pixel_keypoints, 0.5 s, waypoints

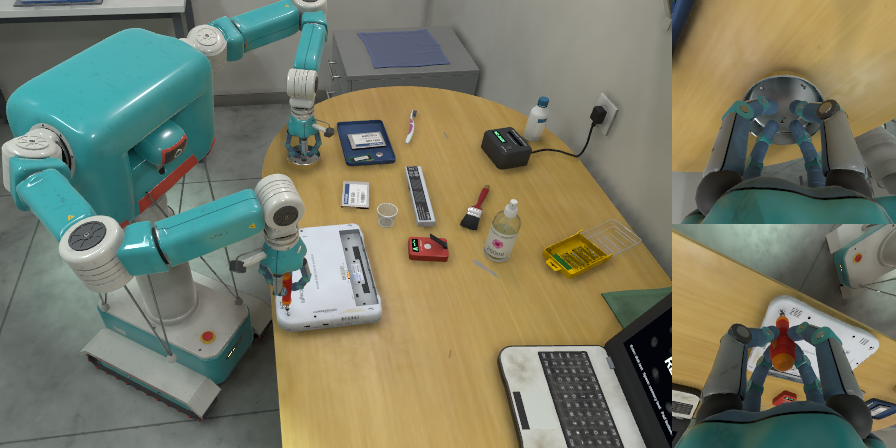R -96 113 1026, -2 70 72, 20 -70 69, 17, tips 0 -16 121, 14 0 122, 0 14 122, -16 0 122. L -90 -194 1492, -3 72 70, 16 69 -71, 22, tips 0 17 123, 18 0 123, 0 -18 123, -18 0 123. Base. Camera 1674, 3 -72 -69

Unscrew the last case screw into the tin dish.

R447522502444589512455586490t500530476i461507464m505460462r539507465 L466338500467399502466388498t500499500i500500500m500500500r500500500 B500500500
